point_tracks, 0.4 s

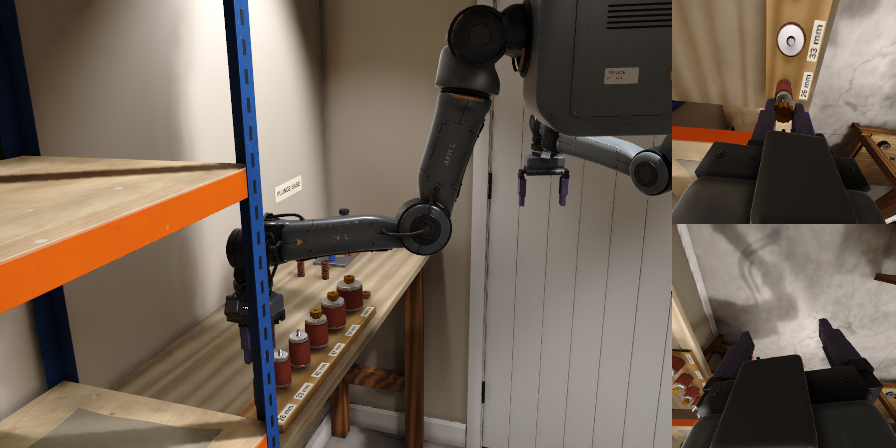R 548 -62 1643, 4 96 27, 99 -1 -11, 94. L -140 243 1130, 4 96 27, 90 9 -43, 27. Base. Camera 668, -4 -96 -27
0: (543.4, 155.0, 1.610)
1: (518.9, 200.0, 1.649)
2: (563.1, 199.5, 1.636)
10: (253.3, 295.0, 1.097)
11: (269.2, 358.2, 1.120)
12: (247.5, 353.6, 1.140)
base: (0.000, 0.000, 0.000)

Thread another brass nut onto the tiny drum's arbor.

0: (543.5, 154.9, 1.610)
1: (518.9, 199.9, 1.649)
2: (563.1, 199.4, 1.636)
10: (254.3, 303.9, 1.103)
11: (267.2, 366.0, 1.128)
12: (251.2, 362.5, 1.143)
